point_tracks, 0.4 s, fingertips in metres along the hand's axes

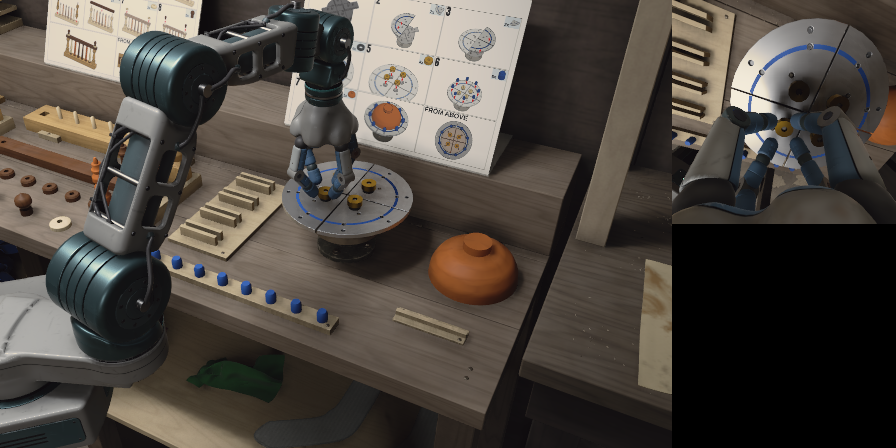R -19 -71 1166, 0 80 60, 60 48 -64, 31, tips 0 -25 157, 25 0 158, 0 25 158, -25 0 157. Base. Camera 786, 0 -80 -60
0: (323.3, 119.7, 1.093)
1: (315.5, 175.4, 1.182)
2: (333.1, 188.5, 1.149)
3 thumb: (0.000, -0.025, 0.157)
4 index: (0.025, 0.000, 0.158)
5 middle: (0.000, 0.025, 0.158)
6 ring: (-0.025, 0.000, 0.157)
base: (0.000, 0.000, 0.000)

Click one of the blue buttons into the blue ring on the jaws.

0: (312.3, 103.1, 1.052)
1: (315.1, 153.1, 1.154)
2: (333.2, 167.3, 1.124)
6 ring: (-0.026, 0.000, 0.157)
